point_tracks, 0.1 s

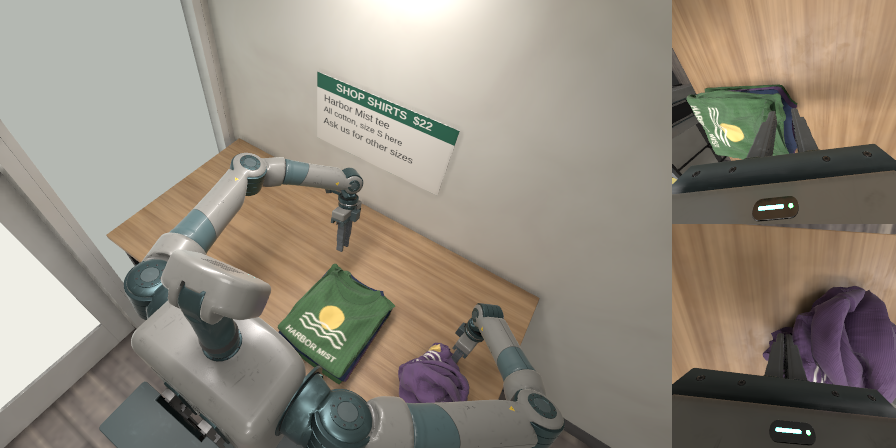R 396 448 1309, -16 71 69, -68 43 -59, 3. L 25 77 1425, -9 85 53, 52 -41 75, 28. Base. Camera 1319, 4 -63 -78
0: (467.9, 339.6, 1.226)
1: (455.6, 355.5, 1.316)
2: (452.1, 359.9, 1.302)
10: (345.2, 216.0, 1.361)
11: (345.1, 241.4, 1.443)
12: (338.4, 247.4, 1.406)
base: (0.000, 0.000, 0.000)

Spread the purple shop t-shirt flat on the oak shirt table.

0: (471.5, 334.2, 1.202)
1: (458.9, 350.4, 1.292)
2: (455.8, 354.3, 1.281)
10: (345.1, 216.0, 1.361)
11: (345.1, 241.4, 1.442)
12: (338.3, 247.4, 1.406)
